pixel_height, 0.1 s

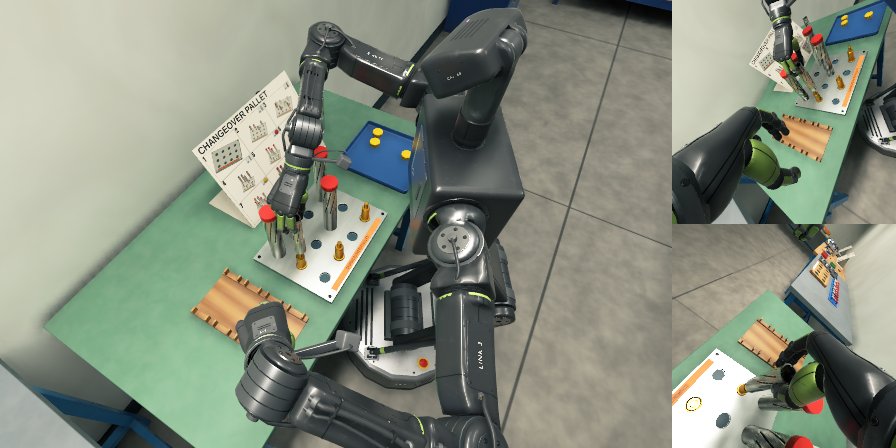R -100 742 499, 0 100 -1, -45 -1 -90, 24, tips 14 26 124, 23 63 125, 6 66 125, -10 43 56, -22 42 51. L -97 641 188, 0 100 1, 36 1 -93, 52, tips 15 -14 124, 24 -80 125, 6 -80 125, -10 -40 66, -22 -39 59. Base. Camera 977, 0 83 56, 100 0 0

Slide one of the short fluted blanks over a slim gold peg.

R294222236500500500485t502521494i499490497m500490496r500500500l500500500 L280339336500500500501t500500499i500500500m501500501r500500500l500500500 B500500500
